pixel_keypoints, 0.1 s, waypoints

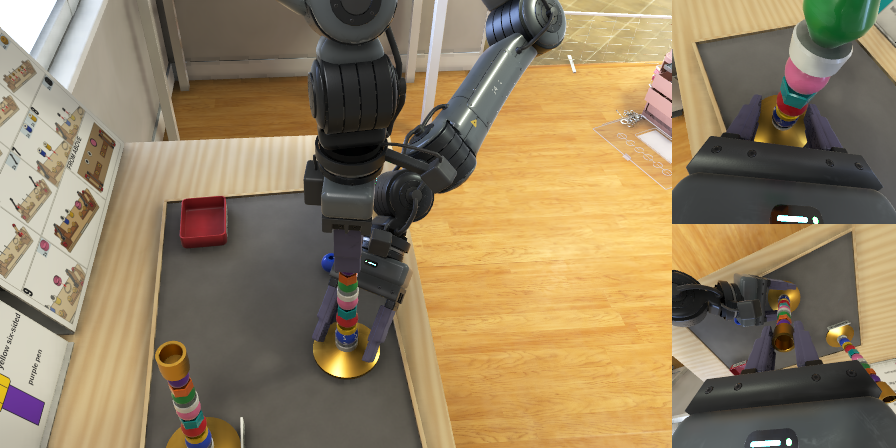R 15 28 715, 0 70 71, -10 71 -70, 29. L 12 155 835, -36 93 -9, -90 -32 31, 61. Base. Camera 738, 0 -70 -71

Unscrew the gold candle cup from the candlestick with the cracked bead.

R513415503508527488514545517 L540552513484662516535694519 B500500500
